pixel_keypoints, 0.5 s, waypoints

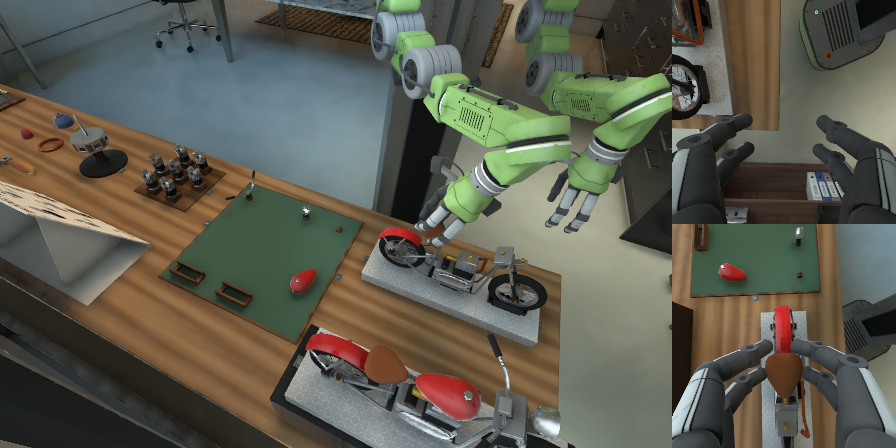R 188 1 678, -39 47 79, 44 -67 61, 18, tips 18 -19 144, 18 15 143, -18 27 146, -18 -28 146. L 491 -27 733, -1 67 74, 43 -67 61, 70, tips 18 43 147, 18 -43 147, -18 -43 146, -18 43 147. Base. Camera 689, 2 -66 -75

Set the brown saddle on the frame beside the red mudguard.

R631461521588515521592499515t500500500i500499500m500487497r500513497 L754415500722459503722501497t500500500i500500500m500500500r500500500 B500500500
